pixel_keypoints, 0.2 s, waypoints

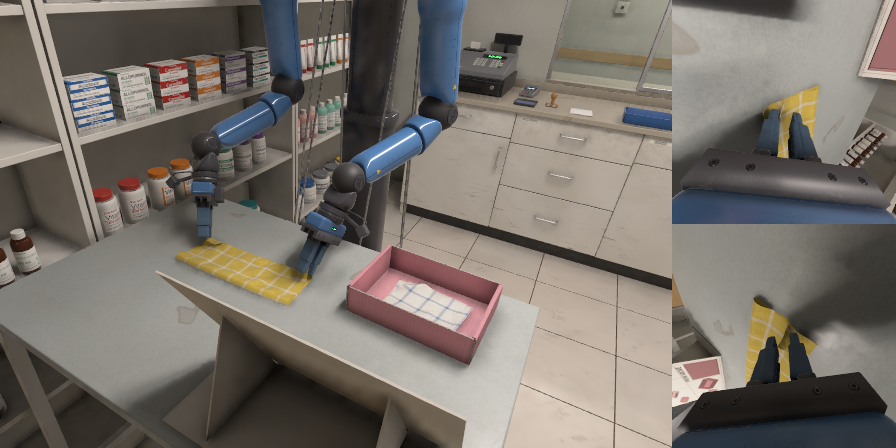R -333 22 1100, 1 100 -9, -9 9 99, 18. L -69 99 991, -43 90 4, -54 -22 -81, 18. Base. Camera 1439, 4 -87 -50

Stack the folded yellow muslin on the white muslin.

R370432505368500505371501505 L496482503468550503478555503 B500500500
